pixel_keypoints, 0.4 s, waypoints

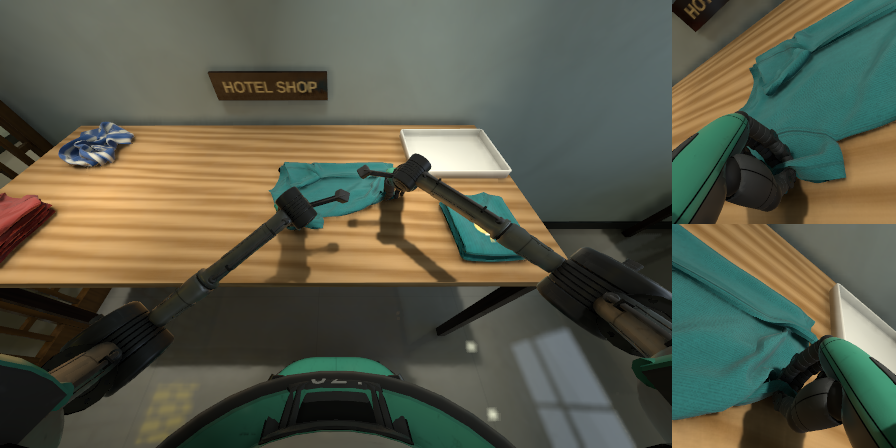R 160 -85 700, 0 57 82, 13 -81 56, 0, tips 17 45 121, 20 59 125, 4 57 124, -13 53 122, -27 55 109. L -98 -3 639, 0 57 82, 36 77 -53, 0, tips 16 -43 121, 21 -56 124, 4 -56 123, -13 -54 122, -28 -56 109. Base. Head 0 48. Camera 1324, 0 -60 -80

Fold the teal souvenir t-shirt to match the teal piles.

R561414495553464495553456495t502520491i500483494m500493497r500500500l500500500 L458454494465502495463493495t503479490i499515494m500506499r500502500l500501500 B500500500
